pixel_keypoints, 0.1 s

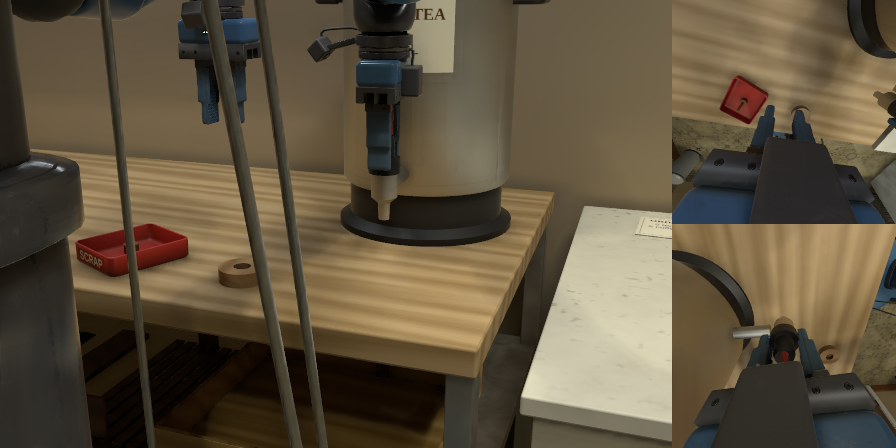R 60 -86 1001, 1 96 30, -27 29 -92, 39. L -149 -145 1040, 1 96 29, 93 10 -35, 28. Base. Camera 357, -1 -96 -30

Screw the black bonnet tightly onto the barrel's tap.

R547255500551393496542404505 L382196500 B500500500
